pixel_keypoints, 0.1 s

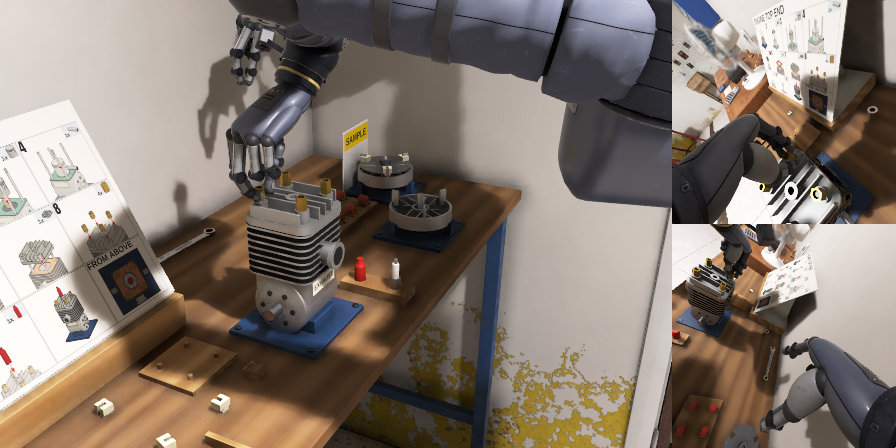R -110 -258 1244, 1 91 42, -69 32 -65, 96, tips 15 -12 123, 24 104 125, 7 106 125, -10 40 66, -21 39 59. L -101 -48 970, 1 91 42, 74 -29 61, 9, tips 15 -32 125, 24 -55 126, 6 -56 126, -10 -40 66, -22 -39 59. Base. Camera 1380, -1 -91 -42

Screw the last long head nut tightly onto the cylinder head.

R430161500t500500500i500502499m500500500r500500500l500500500 L419311501429441498417447503t501488497i499503499m500502498r500500497l501499498 B500500500
